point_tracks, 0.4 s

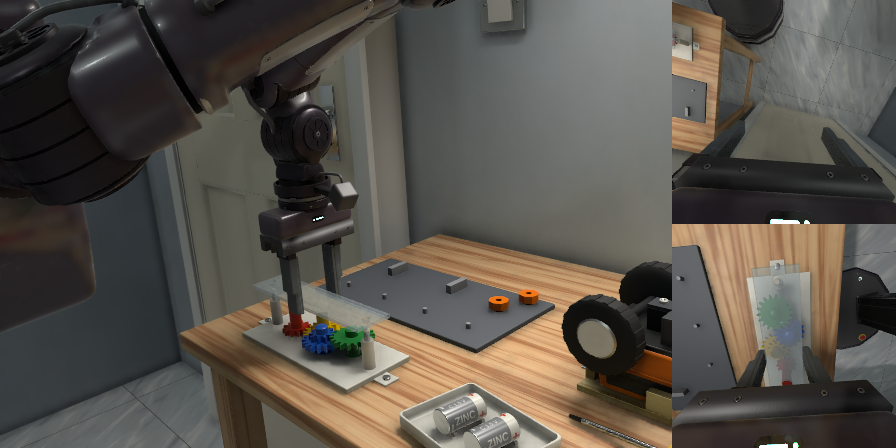R -26 92 807, 10 96 28, -77 25 -59, 50. L -269 -216 1136, 9 96 27, -75 -11 65, 110. Base. Camera 373, -9 -96 -28
0: (303.8, 204.0, 0.774)
1: (335.4, 286.7, 0.828)
2: (291.8, 304.2, 0.786)
10: (173.2, 32.2, 1.103)
11: (163.2, 102.4, 1.179)
12: (206.9, 101.6, 1.094)
base: (0.000, 0.000, 0.000)

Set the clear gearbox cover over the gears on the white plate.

0: (304.6, 212.5, 0.777)
1: (334.6, 294.9, 0.830)
2: (294.3, 311.5, 0.791)
10: (173.2, 32.2, 1.103)
11: (163.3, 102.4, 1.178)
12: (206.9, 101.6, 1.094)
